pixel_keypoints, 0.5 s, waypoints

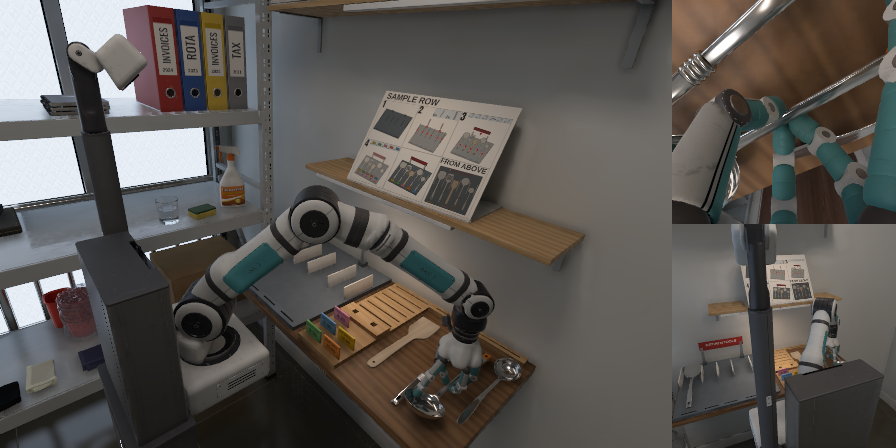R 289 401 926, -9 92 39, 66 34 -67, 8, tips 0 -12 146, 96 -31 142, 7 10 146, -7 10 146, -98 -32 141. Base. Camera 748, 6 -91 -41

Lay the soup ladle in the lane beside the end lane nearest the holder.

R615640504602695499610701508t500508496i494502503m498494496r504493496l508502504 B500500500
